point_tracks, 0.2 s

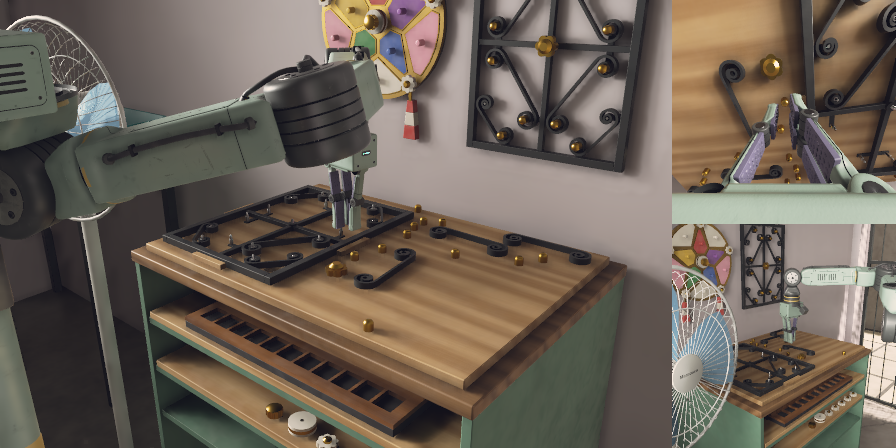R 23 -10 1091, 2 93 36, -64 -26 72, 14. Base. Camera 477, -2 -93 -36
0: (347.7, 147.6, 1.048)
1: (355.2, 219.5, 1.078)
2: (342.1, 214.3, 1.103)
base: (0.000, 0.000, 0.000)

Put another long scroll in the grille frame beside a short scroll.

0: (377.8, 153.8, 1.020)
1: (385.9, 227.0, 1.052)
2: (369.4, 222.5, 1.073)
